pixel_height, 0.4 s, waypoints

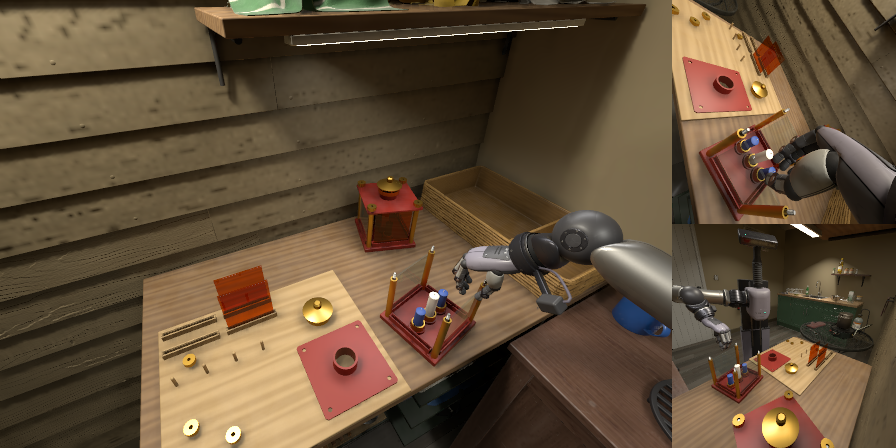R 242 427 355, 4 100 4, -78 0 63, 13, tips 12 27 104, 18 53 106, 4 52 106, -11 53 103. Base. Camera 594, 0 61 79, 100 0 0

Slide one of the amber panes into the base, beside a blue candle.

R467289169500499500502t500498500i500500500m500502500r500502500 B500500500
